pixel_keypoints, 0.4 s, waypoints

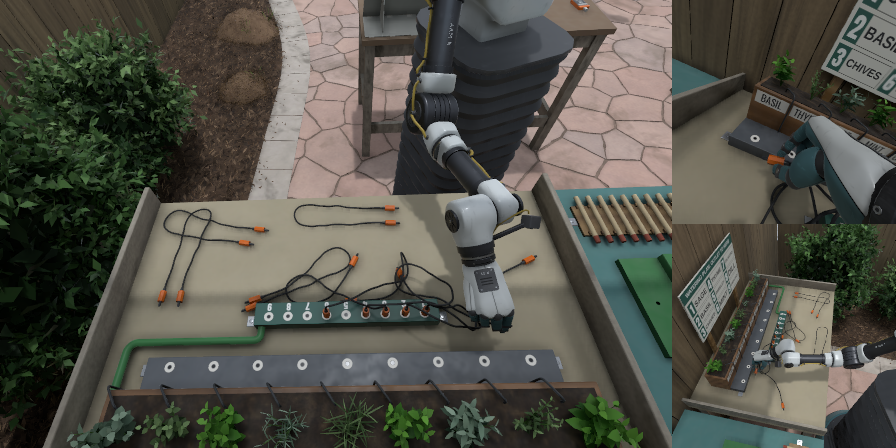R 319 192 676, 33 72 61, -4 66 -75, 3, tips 15 33 125, 17 58 127, 7 44 65, -10 43 57, -22 41 52. Base. Camera 758, -4 -56 -83

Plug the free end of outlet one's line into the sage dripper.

R657584467645648459652658464t501510498i501490497m500500500r500500500l500500500 B500500500
